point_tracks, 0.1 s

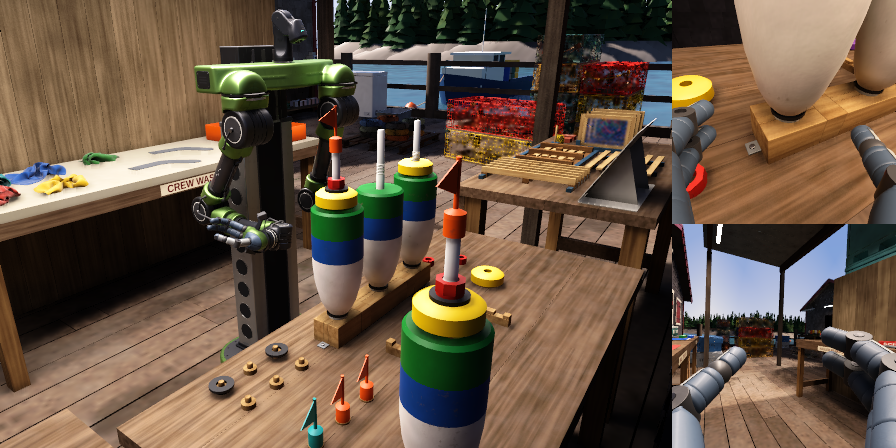R -331 19 1423, -83 -21 -51, -39 -42 82, 63, tips 0 -41 146, 12 39 146, -12 40 147. L 202 37 1668, 39 56 -73, -92 16 -37, 115, tips 0 67 146, 12 -65 147, -12 -65 147. Base. Camera 726, -1 -94 -34
0: (255.3, 238.5, 1.484)
1: (218.9, 236.6, 1.389)
2: (212.9, 223.5, 1.457)
3: (0.000, -0.041, 0.146)
4: (0.012, 0.039, 0.146)
5: (-0.012, 0.040, 0.147)
10: (380.2, 214.2, 1.756)
11: (378.6, 237.9, 1.643)
12: (414.8, 230.9, 1.693)
13: (0.000, 0.067, 0.146)
14: (0.012, -0.065, 0.147)
15: (-0.012, -0.065, 0.147)
base: (0.000, 0.000, 0.000)

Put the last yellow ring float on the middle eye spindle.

0: (255.3, 238.5, 1.484)
1: (218.9, 236.5, 1.389)
2: (213.0, 223.5, 1.457)
4: (0.012, 0.038, 0.146)
10: (401.7, 215.2, 1.775)
11: (400.8, 241.2, 1.668)
12: (436.3, 233.9, 1.718)
13: (0.000, 0.068, 0.146)
14: (0.012, -0.066, 0.146)
15: (-0.012, -0.067, 0.146)
